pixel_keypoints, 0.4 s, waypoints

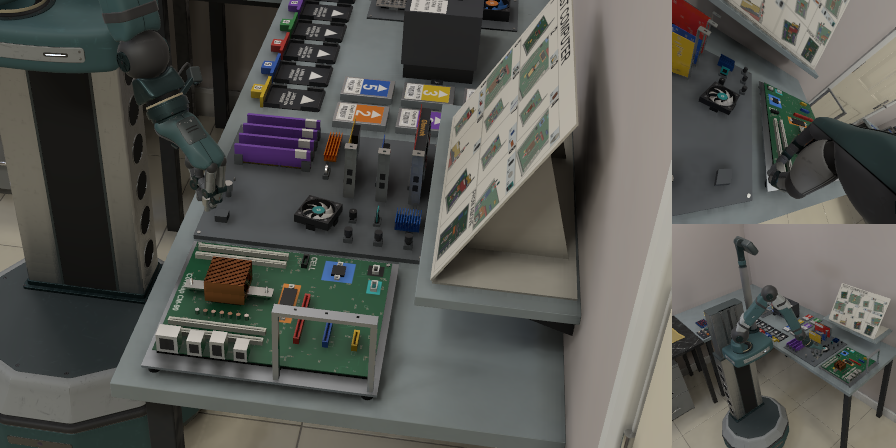R -201 -41 1642, -2 80 61, 69 45 -57, 3, tips 16 35 124, 16 61 125, 7 45 64. Base. Camera 1040, 2 -80 -60

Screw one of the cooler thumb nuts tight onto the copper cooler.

R339413432342510435348520435t501509497i501492497m500500500 B500500500
